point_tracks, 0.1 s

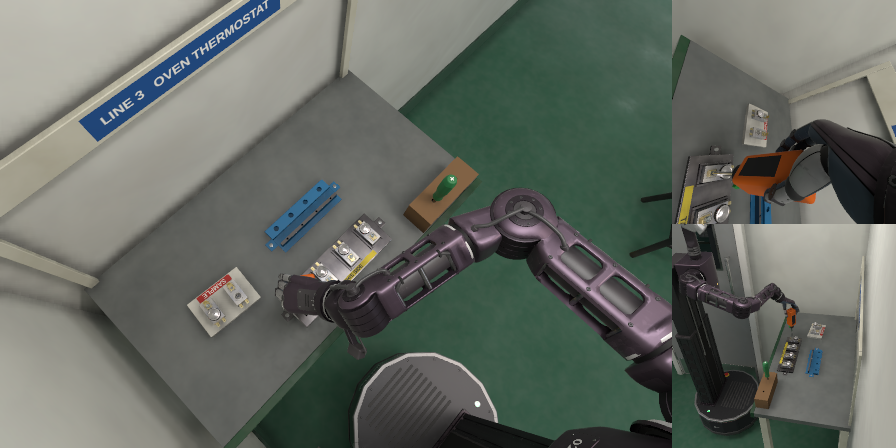R -60 132 782, -2 -3 100, -100 1 -2, 37, tips 9 12 106, 20 60 105, 2 62 104, -11 64 103, -23 79 90. Base. Camera 1824, 6 -32 -95
0: (298.6, 308.8, 0.662)
1: (317.9, 293.3, 0.783)
2: (287.5, 293.8, 0.781)
3: (0.009, 0.012, 0.106)
4: (0.020, 0.060, 0.105)
5: (0.002, 0.062, 0.104)
6: (-0.011, 0.064, 0.103)
7: (-0.023, 0.079, 0.090)
base: (0.000, 0.000, 0.000)

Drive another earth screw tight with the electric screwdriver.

0: (299.6, 308.0, 0.664)
1: (315.4, 292.4, 0.784)
2: (293.4, 293.5, 0.784)
3: (0.017, 0.047, 0.099)
4: (0.019, 0.047, 0.102)
5: (0.003, 0.048, 0.100)
6: (-0.010, 0.052, 0.102)
